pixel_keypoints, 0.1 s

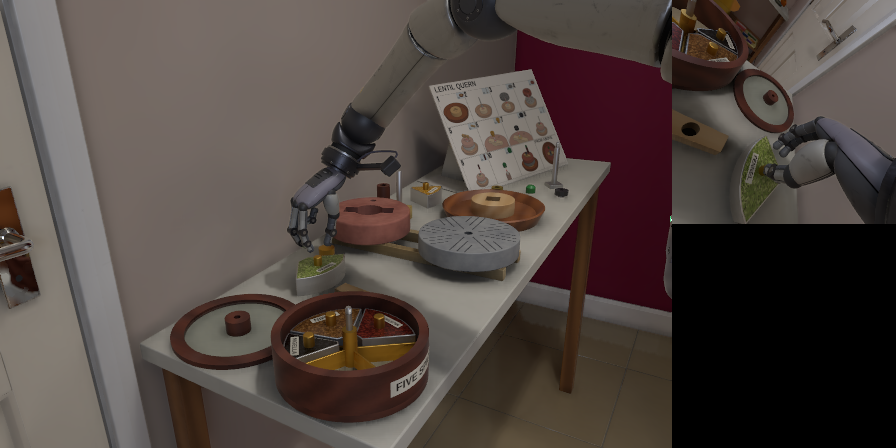R -29 28 879, 5 93 36, -90 20 -40, 20, tips 13 23 105, 20 56 106, 5 55 105, -8 34 56. Base. Camera 418, -5 -93 -36

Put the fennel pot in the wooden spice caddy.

R476417514493522513468530514t500500500i500500500m500500500r500500500 B500500500
